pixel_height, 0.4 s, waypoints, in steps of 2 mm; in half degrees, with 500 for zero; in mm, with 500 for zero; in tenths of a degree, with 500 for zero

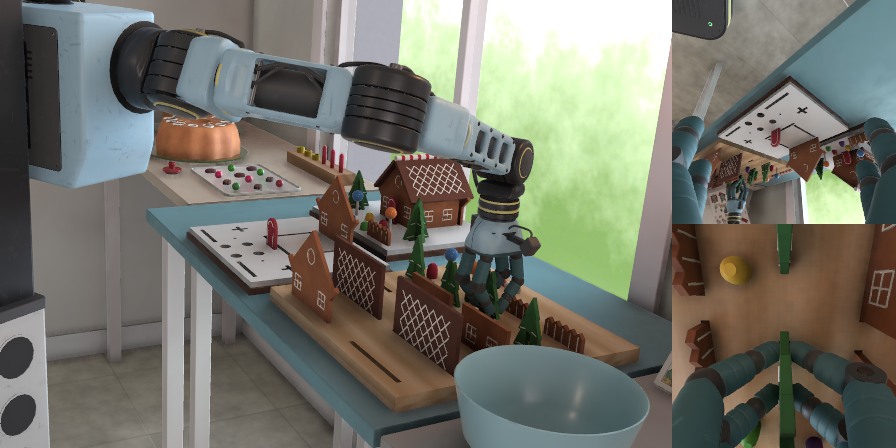R 259 472 1209, 0 100 0, -88 0 -47, 2, tips 19 -8 131, 19 10 131, -19 9 130, -19 -9 130. L -387 295 1637, 51 85 -14, 30 -2 95, 112, tips 19 66 131, 19 -66 131, -19 -66 131, -19 66 131. Base. Camera 1352, 2 29 96, 100 -6 0

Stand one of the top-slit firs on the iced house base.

R458249472500500500498t500509496i500487493m500489494r500511495 L125113528 B500500500
